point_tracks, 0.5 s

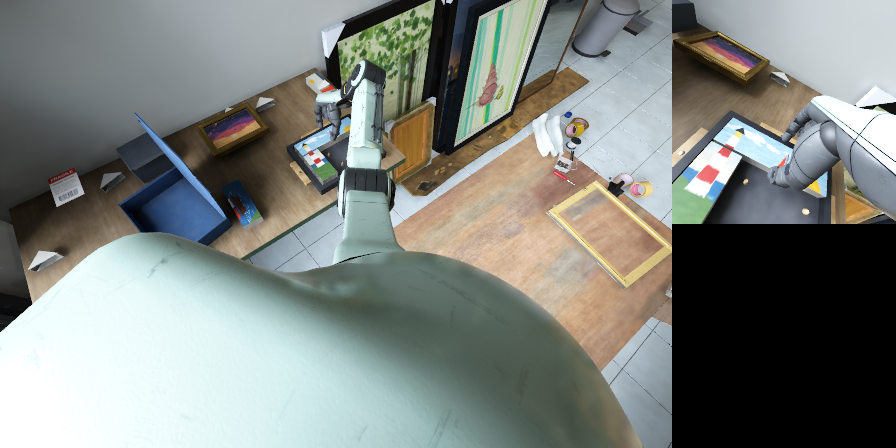R -31 -309 961, -11 57 82, -58 -71 41, 33, tips 19 20 149, 19 89 150, 8 54 76, -13 52 67. Base. Camera 799, 0 -43 -90
0: (328.9, 94.6, 0.863)
1: (330.0, 133.2, 0.950)
2: (320.9, 123.9, 0.972)
3: (0.019, 0.020, 0.149)
4: (0.019, 0.089, 0.150)
5: (0.008, 0.054, 0.076)
6: (-0.013, 0.052, 0.067)
base: (0.000, 0.000, 0.000)

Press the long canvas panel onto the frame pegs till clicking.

0: (336.1, 101.8, 0.849)
1: (337.2, 140.5, 0.936)
2: (326.7, 129.8, 0.960)
3: (0.019, 0.016, 0.149)
4: (0.019, 0.095, 0.150)
5: (0.008, 0.052, 0.088)
6: (-0.013, 0.049, 0.079)
